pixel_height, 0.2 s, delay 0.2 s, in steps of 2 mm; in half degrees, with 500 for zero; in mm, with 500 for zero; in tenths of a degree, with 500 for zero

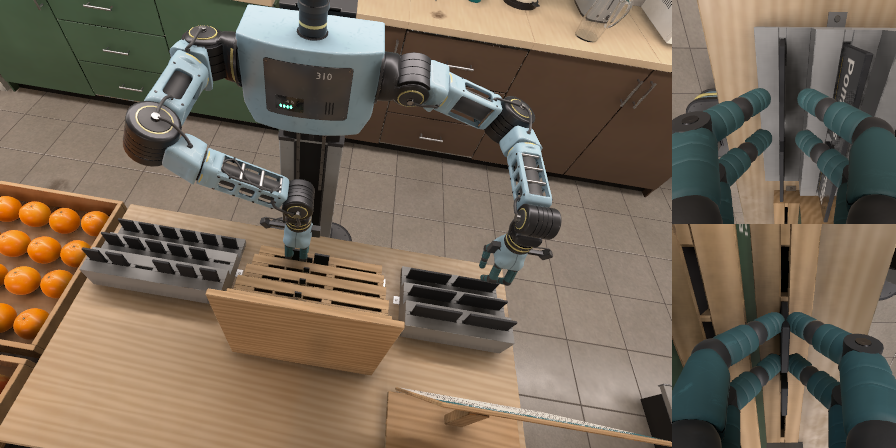R -22 856 505, 0 100 1, 12 -1 99, 0, tips 19 -7 131, 19 9 131, -19 8 131, -19 -8 131. L 467 810 444, 0 100 0, -14 0 -99, 19, tips 19 18 131, 19 -17 131, -19 -18 131, -19 17 131. Base. Camera 1754, 7 82 57, 100 -9 0

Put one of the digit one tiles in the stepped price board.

R297251447500500500499t500511495i500484492m500485493r500514493 L490271472500500500501t500501500i500500500m500500499r500500500 B500500500
